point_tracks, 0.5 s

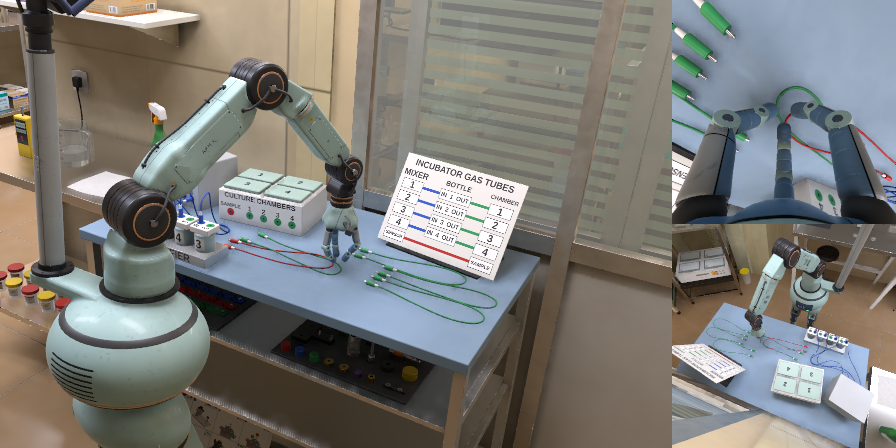R 6 84 1854, -5 91 41, -96 -16 23, 19, tips 0 -17 146, 15 9 146, -16 9 146. Base. Camera 897, 5 -91 -42
0: (339.8, 213.6, 1.804)
1: (344.3, 255.8, 1.850)
2: (330.2, 253.3, 1.858)
3: (0.000, -0.017, 0.146)
4: (0.015, 0.009, 0.146)
5: (-0.016, 0.009, 0.146)
base: (0.000, 0.000, 0.000)

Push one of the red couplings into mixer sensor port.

0: (339.8, 215.7, 1.806)
1: (344.5, 257.8, 1.852)
2: (330.1, 255.5, 1.860)
3: (0.000, -0.018, 0.146)
4: (0.016, 0.009, 0.146)
